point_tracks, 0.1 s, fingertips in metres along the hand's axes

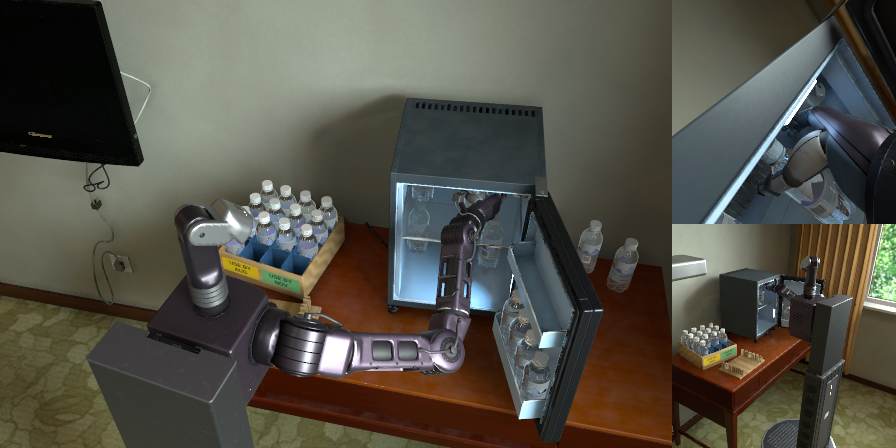R 345 -89 1635, -11 -57 82, 99 -10 7, 71, tips 12 -3 105, 20 81 106, 5 81 105, -8 33 55, -18 33 50. Base. Camera 1425, -3 -75 -66
0: (493.5, 213.8, 1.537)
1: (459.7, 187.9, 1.632)
2: (496.8, 184.2, 1.638)
3 thumb: (0.012, -0.003, 0.105)
4 index: (0.020, 0.081, 0.106)
5 middle: (0.005, 0.081, 0.105)
6 ring: (-0.008, 0.033, 0.055)
7 little: (-0.018, 0.033, 0.050)
base: (0.000, 0.000, 0.000)

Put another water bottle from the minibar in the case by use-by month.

0: (493.3, 210.1, 1.545)
1: (462.7, 184.8, 1.640)
2: (491.8, 181.6, 1.646)
3 thumb: (0.012, 0.008, 0.105)
4 index: (0.020, 0.070, 0.106)
5 middle: (0.005, 0.069, 0.105)
6 ring: (-0.008, 0.033, 0.056)
7 little: (-0.018, 0.033, 0.049)
